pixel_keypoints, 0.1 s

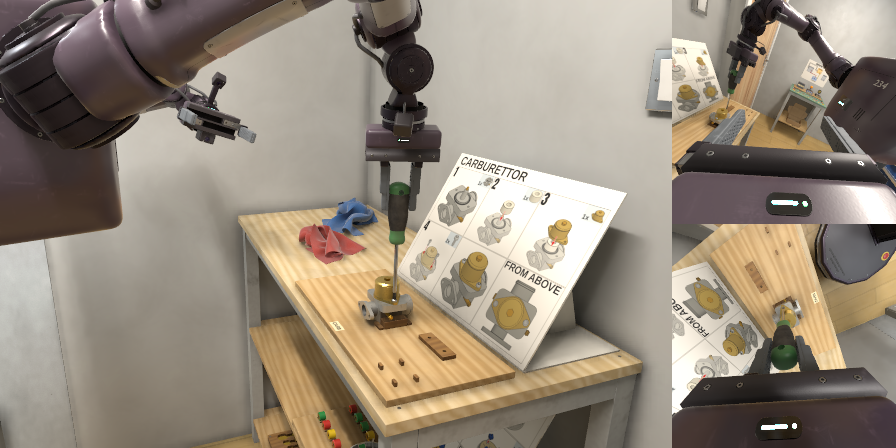R 100 -36 824, -1 91 40, -100 -2 3, 32. L -219 -185 996, 46 32 -83, -83 -19 -53, 110. Base. Camera 427, 1 -96 -28

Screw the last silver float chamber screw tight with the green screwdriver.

R563356503566468498554466503 L371342500 B500500500
